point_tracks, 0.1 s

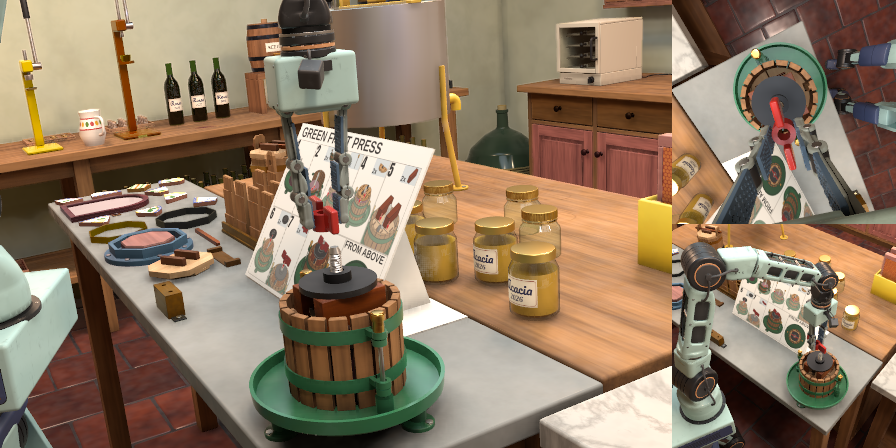R -16 -20 946, 9 96 27, -95 16 -27, 30. Base. Camera 493, -9 -96 -27
0: (312.7, 106.8, 0.914)
1: (341.6, 202.8, 0.953)
2: (302.4, 209.3, 0.940)
base: (0.000, 0.000, 0.000)

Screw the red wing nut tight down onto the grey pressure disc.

0: (318.9, 111.8, 0.896)
1: (337.2, 211.4, 0.931)
2: (321.1, 214.2, 0.926)
